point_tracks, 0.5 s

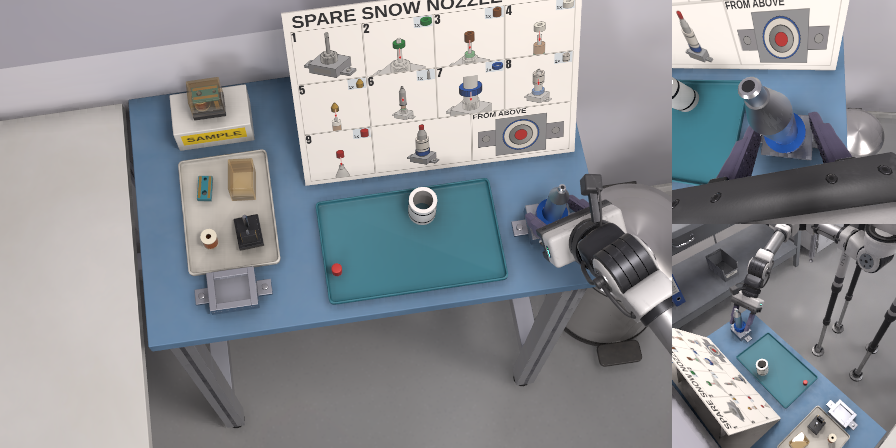R 320 -17 1649, -24 -31 92, 91 -39 10, 57. Camera 2465, -4 -35 -94
0: (588.4, 238.2, 1.539)
1: (528.6, 221.8, 1.646)
2: (575.7, 201.3, 1.653)

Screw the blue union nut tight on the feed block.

0: (617.5, 208.8, 1.553)
1: (543.8, 234.1, 1.638)
2: (561.1, 188.6, 1.662)
